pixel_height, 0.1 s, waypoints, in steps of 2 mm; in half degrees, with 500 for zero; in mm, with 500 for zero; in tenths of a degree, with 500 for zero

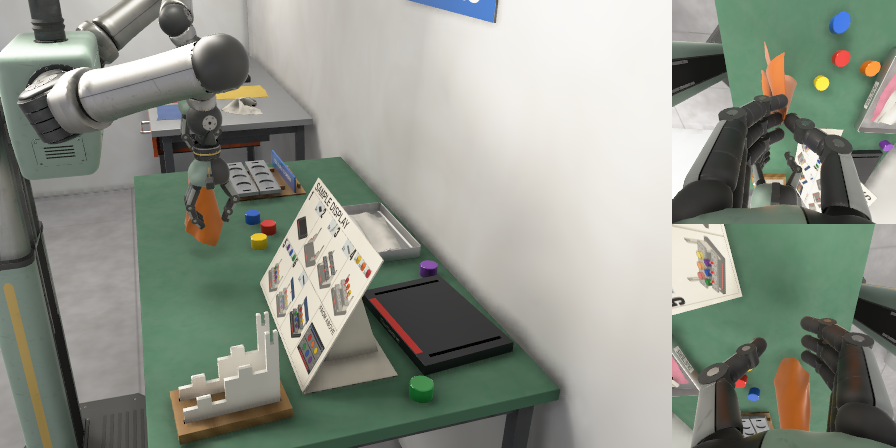R -283 615 1337, 0 100 0, -96 0 -29, 40, tips 0 -30 145, 23 27 147, 0 28 147, -23 28 147. L -335 506 1523, 1 100 0, 96 -1 29, 0, tips 0 9 143, 23 -5 145, 0 -8 146, -23 -5 145. Base. Camera 1617, 0 43 90, 100 -1 0

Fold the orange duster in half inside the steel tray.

R213216501500501500501t500500500i500500500m500500500r500499500 L202146555500501501500t500499499i500500499m500503499r500500500 B467491501
